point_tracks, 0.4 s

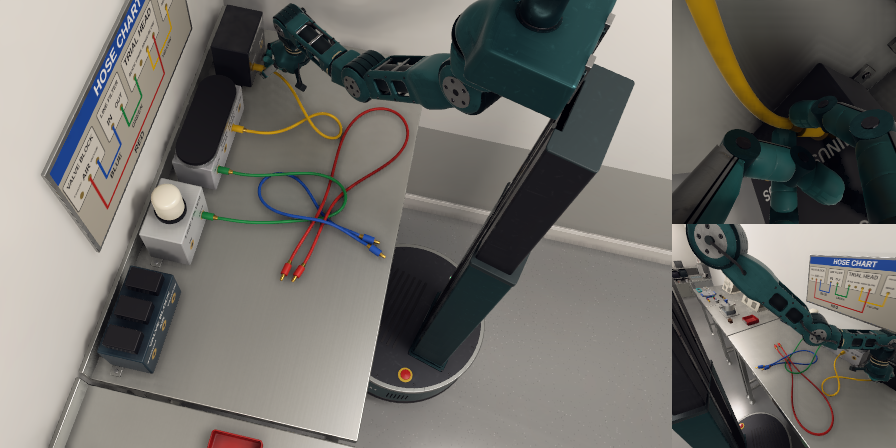R -180 -418 1728, -56 16 81, -81 -30 -50, 19, tips 0 29 106, 12 7 150, -10 6 149. Base. Camera 1440, 5 -43 -90
0: (290.7, 51.5, 1.631)
1: (274.6, 71.4, 1.738)
2: (261.9, 65.2, 1.718)
3: (0.000, 0.029, 0.106)
4: (0.012, 0.007, 0.150)
5: (-0.010, 0.006, 0.149)
base: (0.000, 0.000, 0.000)

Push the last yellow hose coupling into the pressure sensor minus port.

0: (292.0, 52.0, 1.630)
1: (277.9, 72.9, 1.741)
2: (261.2, 64.8, 1.715)
3: (0.000, 0.029, 0.104)
4: (0.020, 0.012, 0.148)
5: (-0.018, 0.011, 0.148)
base: (0.000, 0.000, -0.001)
